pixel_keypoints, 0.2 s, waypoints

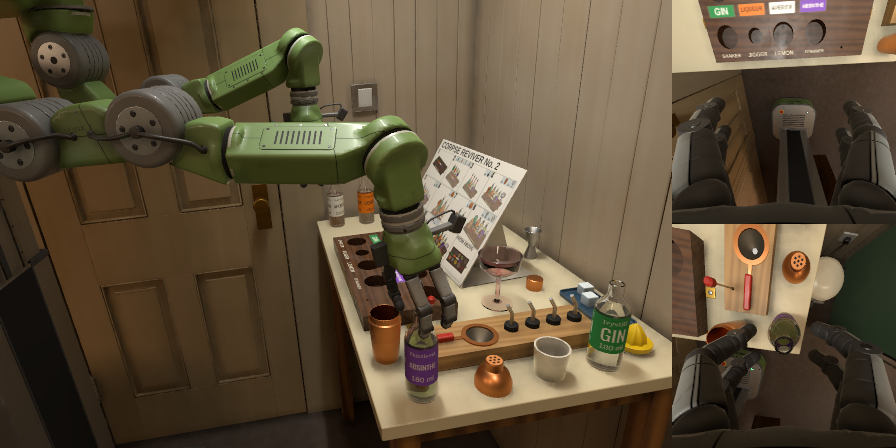R 129 132 657, 24 88 41, 32 32 -89, 60, tips 18 -38 147, 18 38 147, -18 38 147, -18 -38 147. L -55 -117 981, 7 93 36, 8 36 -93, 126, tips 18 74 147, 18 -74 147, -18 -74 147, -18 74 147. Base. Camera 529, -7 -93 -36

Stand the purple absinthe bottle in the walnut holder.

R571553517571631518598674513i500500500m500500500r500500500 L469341500475434500474410500
